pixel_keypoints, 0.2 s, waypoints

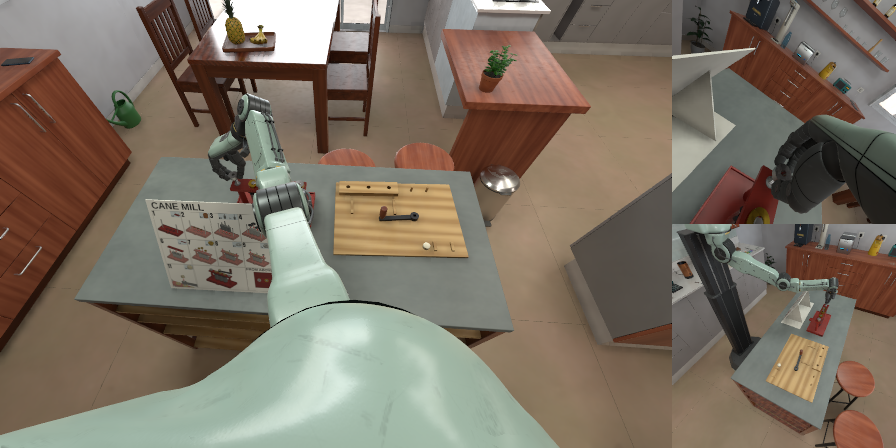R -338 -163 910, 0 56 83, -99 -10 7, 21, tips 18 37 148, 31 76 150, 7 77 149, -13 52 67. Base. Head 11 56. Camera 848, 0 -56 -83

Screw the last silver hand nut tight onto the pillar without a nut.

R387383504402427504394425502t504536485i497480493m500482492r500500500 B500500500
